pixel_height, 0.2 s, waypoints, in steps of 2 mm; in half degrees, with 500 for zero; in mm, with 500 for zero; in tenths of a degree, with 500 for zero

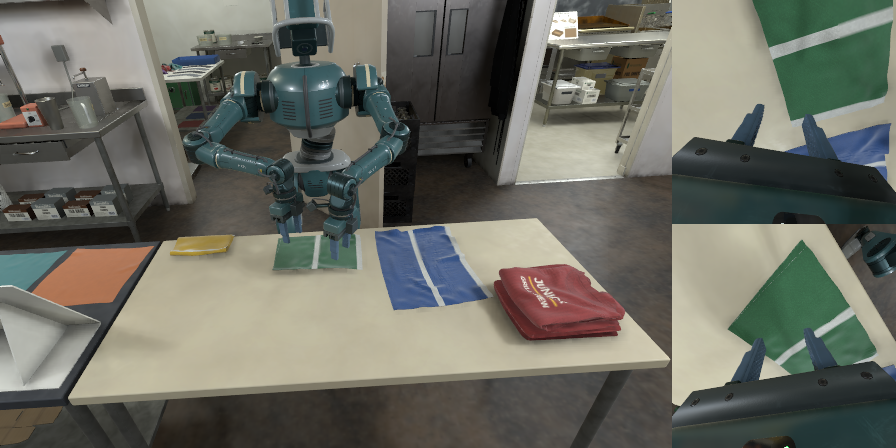R -166 643 974, 6 100 -5, 50 1 86, 54. L -18 643 883, -5 100 4, 51 -1 86, 54. Base. Camera 1524, -3 53 85, 100 5 0

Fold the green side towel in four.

R295230441500518498500 L337248441501517502500 B500500500
